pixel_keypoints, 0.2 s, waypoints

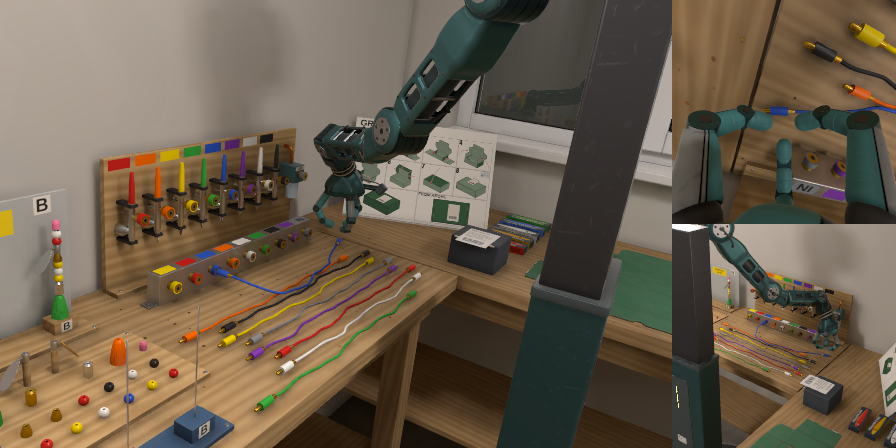R 9 13 1543, -11 94 33, -64 18 -74, 29, tips 0 -23 136, 20 11 137, -20 12 136. Base. Camera 1403, 10 -94 -32

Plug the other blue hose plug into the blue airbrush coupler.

R509443501511508503496514499t500500500i500500499m500500500 B500500500
